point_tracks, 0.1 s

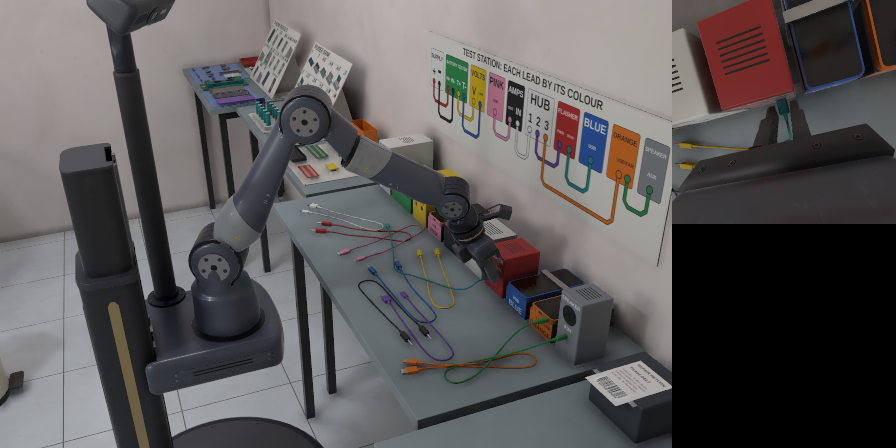R 336 109 1498, 45 72 52, 34 40 -85, 20. Base. Camera 1638, -4 -89 -45
0: (469.7, 233.7, 1.435)
1: (484.3, 268.8, 1.515)
2: (494.0, 277.2, 1.481)
base: (0.000, 0.000, 0.000)

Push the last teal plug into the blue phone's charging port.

0: (469.6, 233.4, 1.435)
1: (483.2, 267.7, 1.518)
2: (494.8, 277.8, 1.477)
